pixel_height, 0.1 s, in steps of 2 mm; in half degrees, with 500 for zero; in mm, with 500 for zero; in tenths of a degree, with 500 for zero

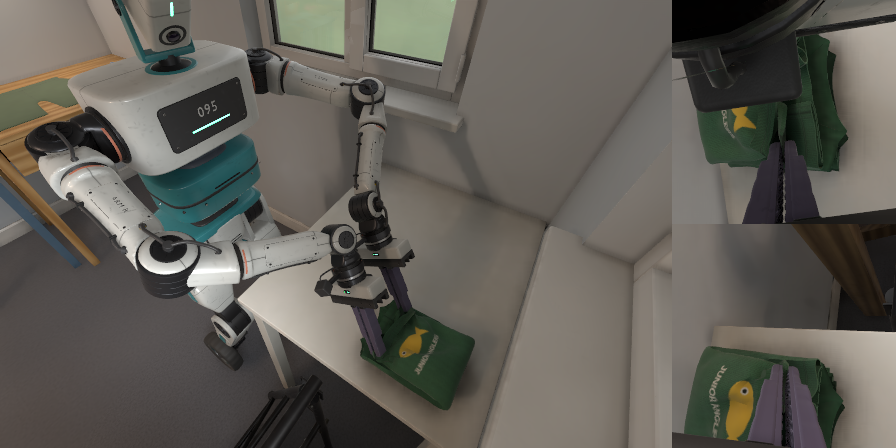R 81 671 276, 32 78 -54, -66 60 46, 5. L 155 671 381, 37 79 -49, -65 59 47, 4. Base. Camera 1507, -1 72 70, 100 1 0

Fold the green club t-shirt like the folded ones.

R376347417500500501495 L403303418500500501496 B500500500
